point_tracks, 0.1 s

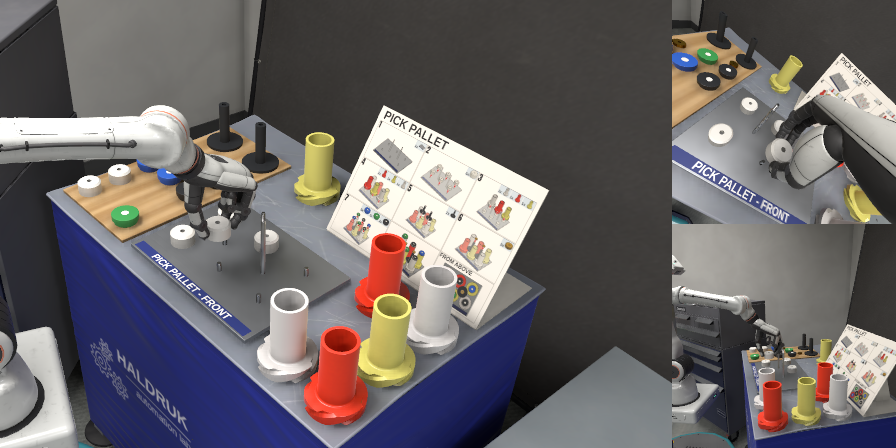R -231 -1 1545, -7 80 60, 68 -40 62, 42, tips 22 34 176, 34 97 178, 8 97 178, -15 61 79, -31 59 72. Base. Camera 1053, 6 -81 -59
0: (215.0, 170.8, 1.474)
1: (204.2, 229.0, 1.526)
2: (228.6, 216.1, 1.564)
3: (0.022, 0.034, 0.176)
4: (0.034, 0.097, 0.178)
5: (0.008, 0.097, 0.178)
6: (-0.015, 0.061, 0.079)
7: (-0.031, 0.059, 0.072)
base: (0.000, 0.000, 0.000)

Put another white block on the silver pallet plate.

0: (215.6, 189.7, 1.497)
1: (207.9, 244.8, 1.554)
2: (226.3, 235.1, 1.583)
3: (0.024, 0.067, 0.166)
4: (0.032, 0.079, 0.173)
5: (0.009, 0.081, 0.171)
6: (-0.015, 0.062, 0.079)
7: (-0.030, 0.059, 0.072)
